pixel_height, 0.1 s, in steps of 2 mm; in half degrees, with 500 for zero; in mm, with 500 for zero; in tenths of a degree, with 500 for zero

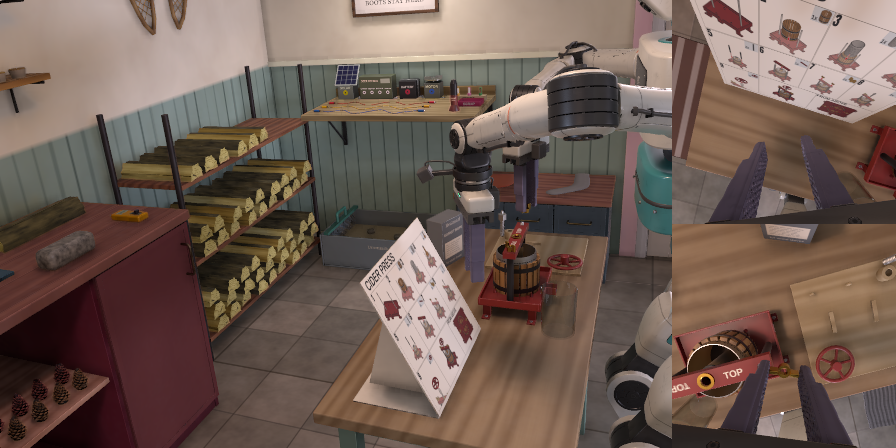R 411 586 1524, 1 100 0, 74 -1 68, 35. L 209 559 1132, 0 100 0, -2 0 100, 41. Base. Camera 1445, -3 36 93, 100 9 0

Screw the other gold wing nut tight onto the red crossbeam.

R522206430500487501489 L473268443500500500500 B500500500
